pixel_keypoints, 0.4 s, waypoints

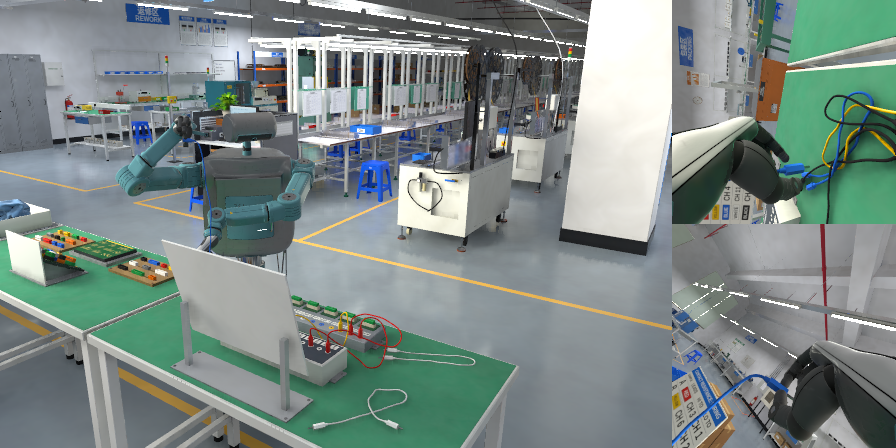R -499 -273 1758, 15 78 -60, 12 -62 -77, 1, tips 18 35 106, 19 55 108, 7 45 62. L -445 182 1894, 41 90 -16, 70 -19 69, 15, tips 15 -26 124, 15 -68 125, 6 -43 74. Base. Camera 832, 1 -96 -28

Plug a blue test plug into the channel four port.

R349339500349377498348374502t501516492i504483485m500499501 L362529500378573498371576502t500493500i500505500m500499500 B500500500
